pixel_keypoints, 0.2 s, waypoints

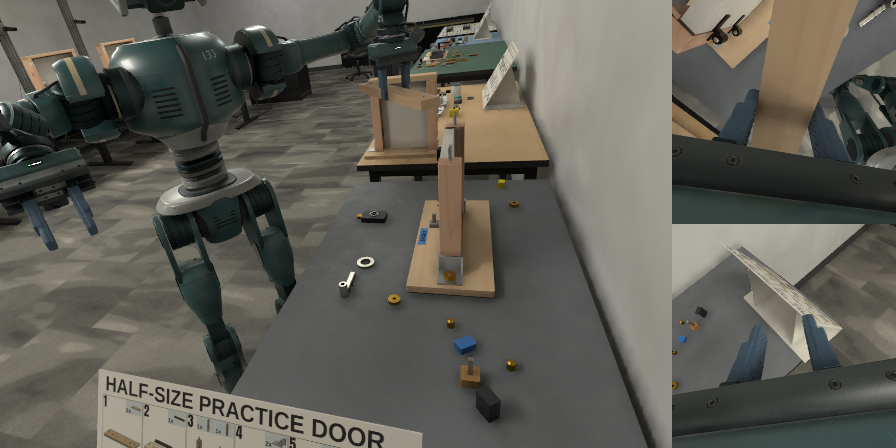R -353 11 531, 59 74 -31, -77 40 -51, 38. L 150 -334 1018, 13 87 48, -92 28 -27, 49. Base. Camera 1378, -14 -87 -48

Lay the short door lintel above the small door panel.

R203416500 L575228476566309483588302471 B500500500
